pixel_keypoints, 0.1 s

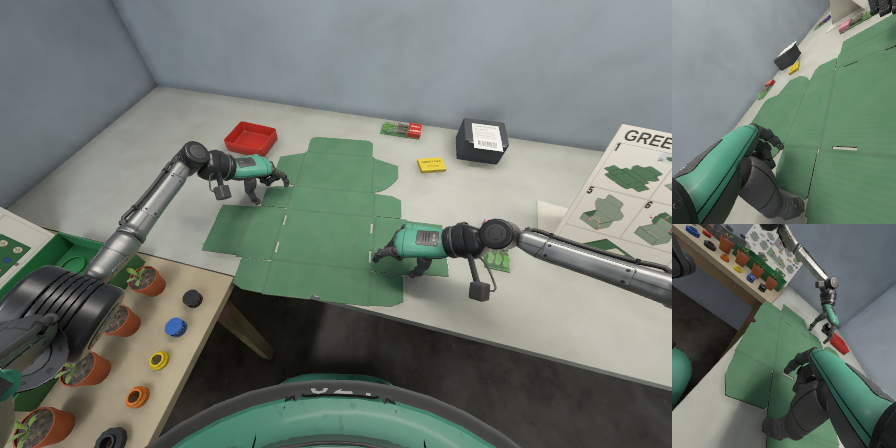R 131 92 603, -20 51 84, -94 -35 0, 48, tips 17 4 124, 15 91 125, 6 44 74, -10 40 66, -21 39 60. L -172 -87 732, 16 48 86, -82 56 -15, 51, tips 14 -1 124, 15 -90 125, 6 -43 75, -10 -40 66, -21 -39 60. Base. Head 1 51. Camera 569, 0 -58 -81

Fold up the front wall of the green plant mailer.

R591508526581555524550541519t497499500i500500500m500500500l500500500 L421406505429460505449440505t502498500i500500500m500500500l500500500 B500500500
